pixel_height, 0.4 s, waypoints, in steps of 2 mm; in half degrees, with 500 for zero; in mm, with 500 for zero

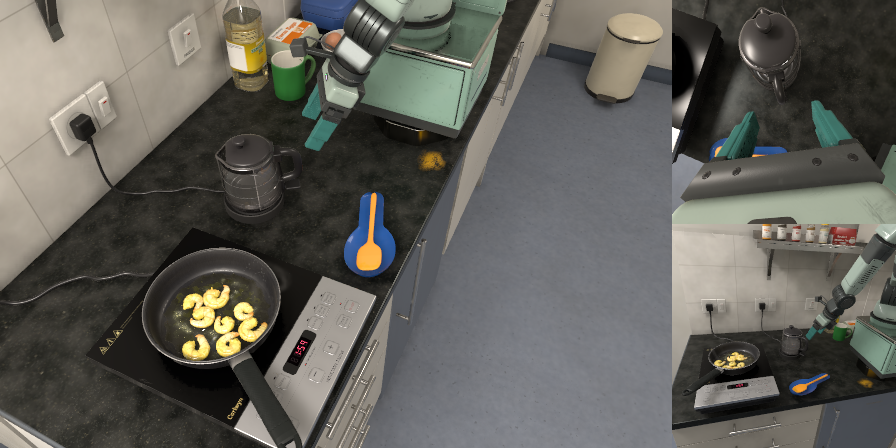R -48 626 789, -46 89 0, -10 -5 99, 75. Camera 1713, -1 75 66, 100 1 0

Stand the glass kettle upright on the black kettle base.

R313121549499499495500
